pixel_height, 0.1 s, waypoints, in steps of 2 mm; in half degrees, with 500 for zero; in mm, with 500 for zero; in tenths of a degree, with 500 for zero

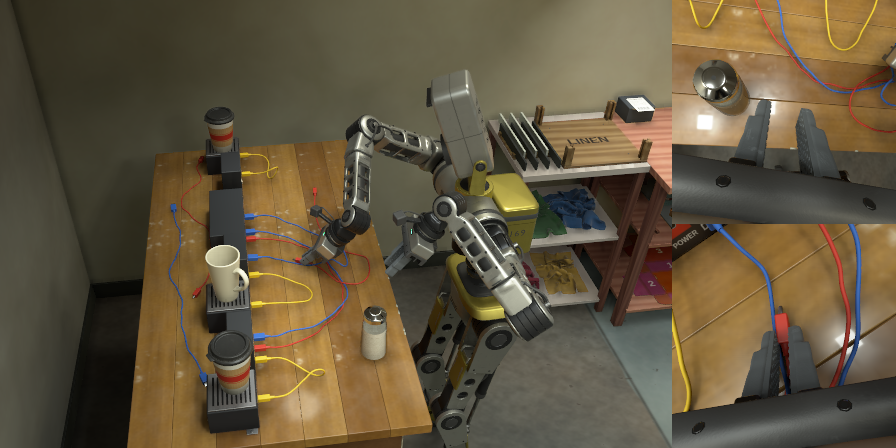R -80 1292 1505, -64 75 16, 25 1 97, 10. L 129 1109 1266, -57 82 0, -1 0 100, 24. Base. Camera 2411, 0 61 79, 100 0 0

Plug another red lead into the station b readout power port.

R305258559501500499514 L390265651500500500500
